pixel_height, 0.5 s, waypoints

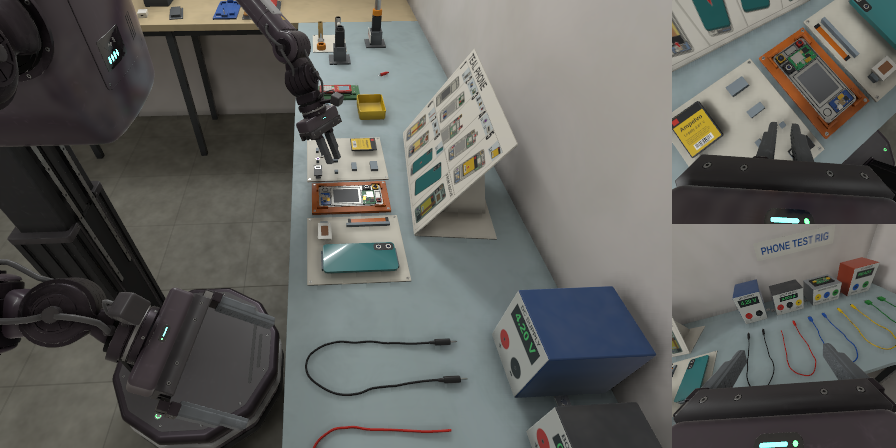R -100 459 196, 88 46 -10, -15 7 -99, 110. L -7 632 842, 36 88 -30, -65 0 -76, 19. Base. Camera 681, 0 73 69, 100 0 0

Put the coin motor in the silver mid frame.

R250366222 L318151037501528501500 B500500500
